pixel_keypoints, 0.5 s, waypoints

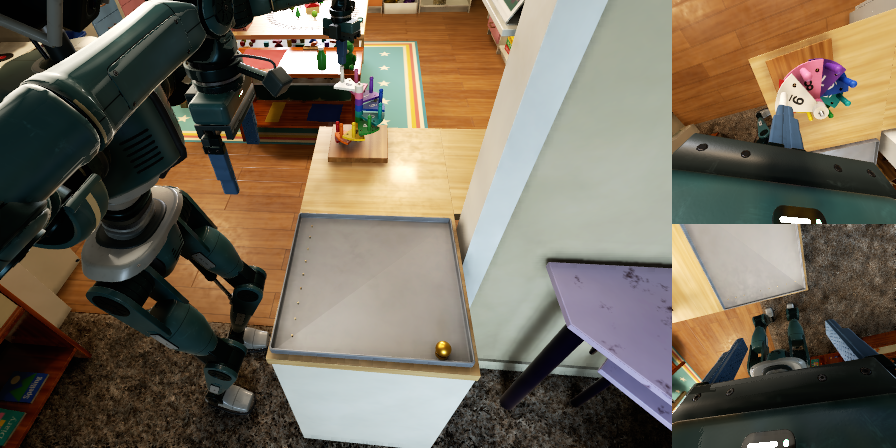R -142 -98 549, 4 68 74, -10 74 -67, 110. L 20 -530 1173, 4 68 73, 81 41 -42, 0. Base. Camera 801, -4 -68 -74

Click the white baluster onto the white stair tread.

R384289500 L504201508509262506502259509 B500500500
